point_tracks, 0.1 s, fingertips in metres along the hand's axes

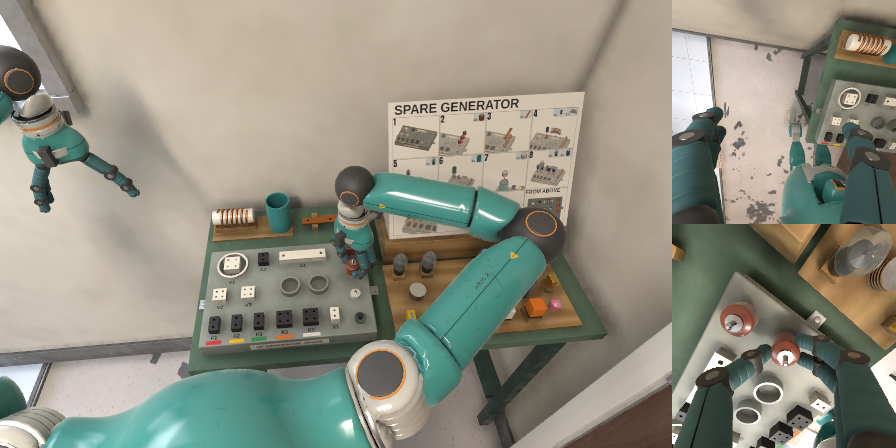R 36 88 891, 1 66 75, 71 53 -47, 24, tips 0 -21 145, 12 19 146, -12 20 146. L -447 -52 730, 1 66 75, 98 -14 11, 126, tips 0 75 145, 12 -74 147, -12 -74 147. Base. Camera 1621, -1 -66 -75
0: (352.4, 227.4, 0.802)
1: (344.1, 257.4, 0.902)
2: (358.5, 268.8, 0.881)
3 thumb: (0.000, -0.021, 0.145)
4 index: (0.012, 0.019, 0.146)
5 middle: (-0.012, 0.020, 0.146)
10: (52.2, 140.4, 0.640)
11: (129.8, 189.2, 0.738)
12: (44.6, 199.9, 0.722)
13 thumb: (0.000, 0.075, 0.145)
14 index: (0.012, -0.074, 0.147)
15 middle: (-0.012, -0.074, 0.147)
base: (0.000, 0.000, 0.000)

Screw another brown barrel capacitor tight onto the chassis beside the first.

0: (352.6, 227.4, 0.802)
1: (349.3, 258.1, 0.900)
2: (353.2, 268.1, 0.882)
3 thumb: (0.000, -0.010, 0.142)
4 index: (0.012, 0.011, 0.144)
5 middle: (-0.012, 0.013, 0.144)
10: (52.2, 140.7, 0.640)
11: (129.7, 189.3, 0.739)
12: (44.6, 200.1, 0.722)
